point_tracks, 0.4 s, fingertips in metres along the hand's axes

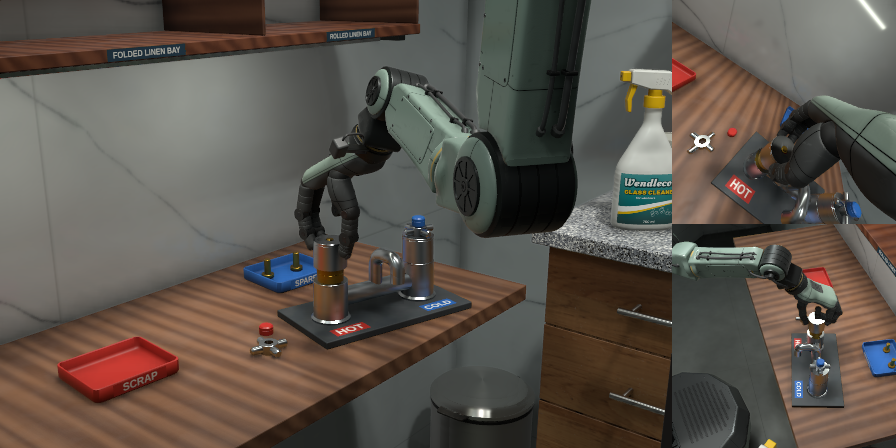R -8 27 1236, 1 96 29, -65 -21 73, 44, tips 20 24 149, 31 87 150, 8 86 150, -13 50 69. Camera 517, -1 -96 -29
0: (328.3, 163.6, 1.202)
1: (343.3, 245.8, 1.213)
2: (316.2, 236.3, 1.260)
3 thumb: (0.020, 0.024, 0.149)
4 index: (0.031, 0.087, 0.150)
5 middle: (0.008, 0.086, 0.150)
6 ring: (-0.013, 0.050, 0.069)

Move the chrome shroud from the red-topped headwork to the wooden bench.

0: (322.1, 127.5, 1.192)
1: (334.5, 209.8, 1.208)
2: (313.5, 203.7, 1.244)
3 thumb: (0.022, 0.040, 0.146)
4 index: (0.030, 0.079, 0.148)
5 middle: (0.008, 0.079, 0.148)
6 ring: (-0.013, 0.051, 0.068)
